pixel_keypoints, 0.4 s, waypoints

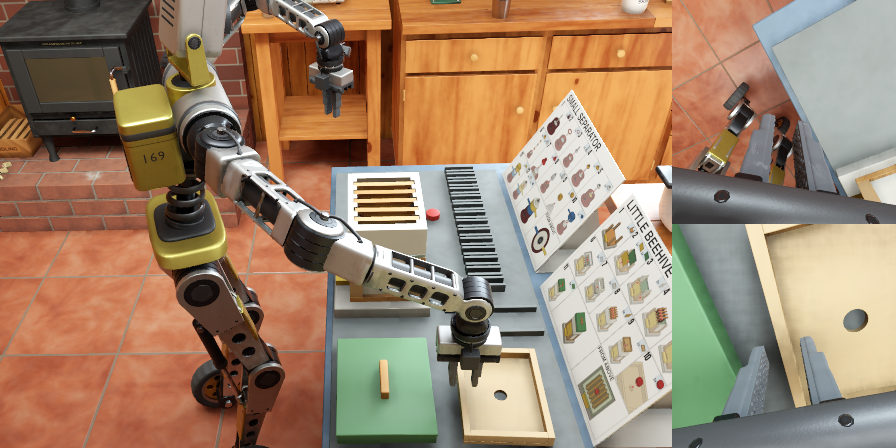R 241 292 1242, 4 79 61, 100 1 -7, 30. L -9 -297 1725, 3 79 61, 76 38 -53, 18. Base. Camera 1877, -4 -79 -61

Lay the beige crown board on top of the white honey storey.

R630682516 B500500500
